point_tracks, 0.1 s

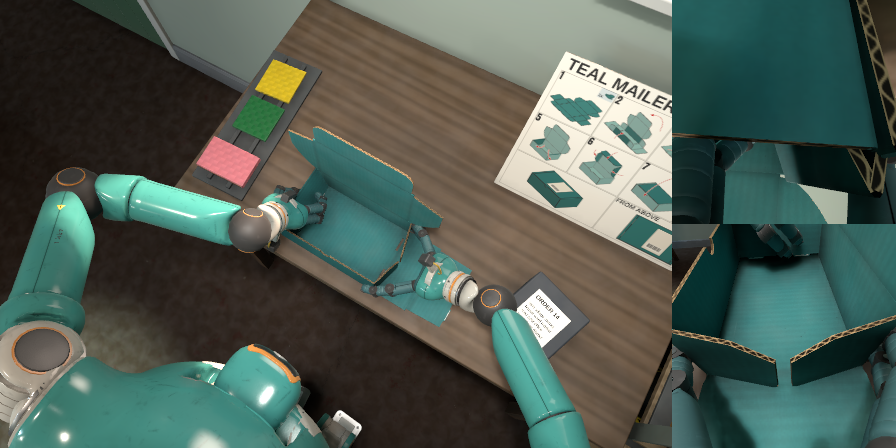R 105 62 1037, -71 -33 62, 55 -81 20, 126, tips 0 -81 142, 12 79 143, -12 78 144. L -56 -54 1081, 38 -28 88, -86 -46 22, 20, tips 0 20 144, 12 -19 146, -12 -15 145. Base. Camera 1042, -8 -31 -95
0: (438.2, 278.2, 0.963)
1: (368.0, 284.6, 1.023)
2: (407.3, 224.4, 1.052)
3: (0.000, -0.081, 0.142)
4: (0.012, 0.079, 0.143)
5: (-0.012, 0.078, 0.144)
10: (280.9, 211.9, 0.974)
11: (299.8, 192.6, 1.085)
12: (316.2, 201.2, 1.076)
13: (0.000, 0.020, 0.144)
14: (0.012, -0.019, 0.146)
15: (-0.012, -0.015, 0.145)
base: (0.000, 0.000, 0.000)

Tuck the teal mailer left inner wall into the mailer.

0: (438.0, 278.0, 0.964)
1: (367.8, 286.0, 1.023)
2: (405.8, 225.0, 1.053)
3: (0.000, -0.075, 0.144)
4: (0.012, 0.074, 0.145)
5: (-0.012, 0.067, 0.148)
10: (281.2, 211.6, 0.975)
11: (303.2, 193.9, 1.084)
12: (313.5, 199.4, 1.078)
13: (0.000, 0.001, 0.137)
14: (0.012, -0.002, 0.140)
15: (-0.012, -0.001, 0.140)
